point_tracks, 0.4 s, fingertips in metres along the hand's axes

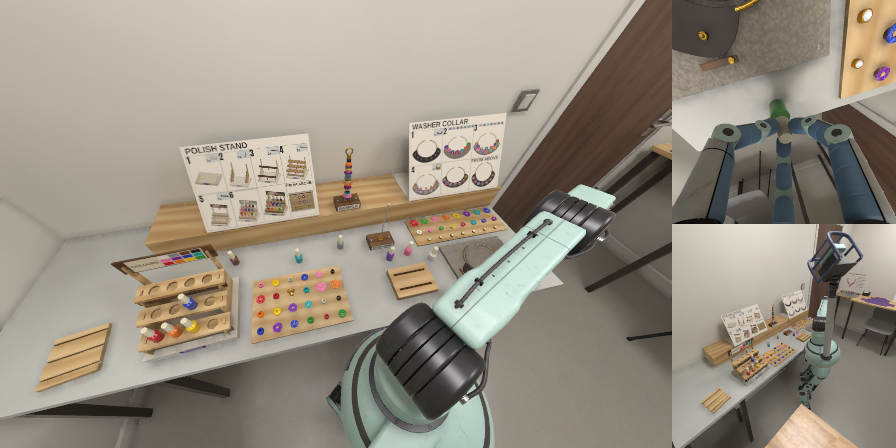R 753 68 860, 13 48 87, 50 -79 36, 12, tips 0 -15 145, 12 7 145, -12 6 145. Base. Head -43 49. Camera 1557, 0 -66 -75
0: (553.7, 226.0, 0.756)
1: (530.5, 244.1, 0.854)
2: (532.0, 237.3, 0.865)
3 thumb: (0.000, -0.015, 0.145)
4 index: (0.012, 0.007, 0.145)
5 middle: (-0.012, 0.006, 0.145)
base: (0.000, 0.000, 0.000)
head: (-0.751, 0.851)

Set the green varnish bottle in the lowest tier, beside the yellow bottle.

0: (555.3, 224.0, 0.748)
1: (532.0, 241.2, 0.849)
2: (533.0, 236.9, 0.856)
3 thumb: (0.000, -0.009, 0.142)
4 index: (0.003, 0.002, 0.140)
5 middle: (-0.003, 0.002, 0.140)
head: (-0.749, 0.851)
